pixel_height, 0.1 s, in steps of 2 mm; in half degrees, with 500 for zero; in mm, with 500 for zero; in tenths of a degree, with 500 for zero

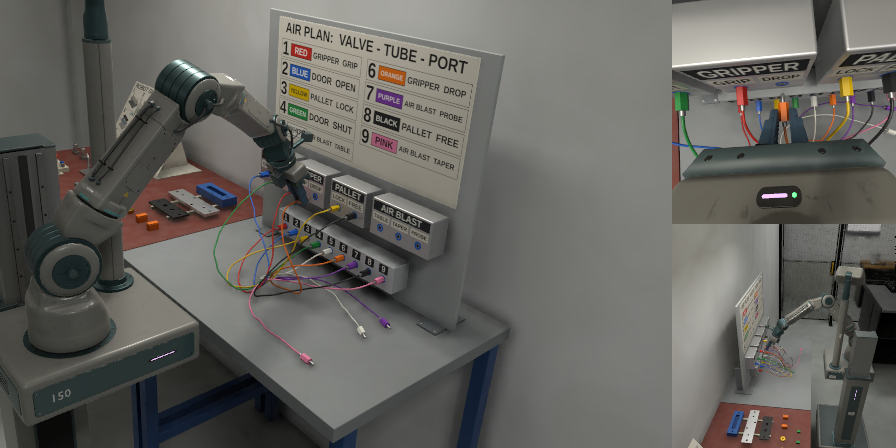R -43 615 1572, 37 87 33, 68 -1 -74, 15. Base. Camera 1686, 3 40 92, 100 -8 0

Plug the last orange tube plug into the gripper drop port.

R301196537500500500485 B500500500
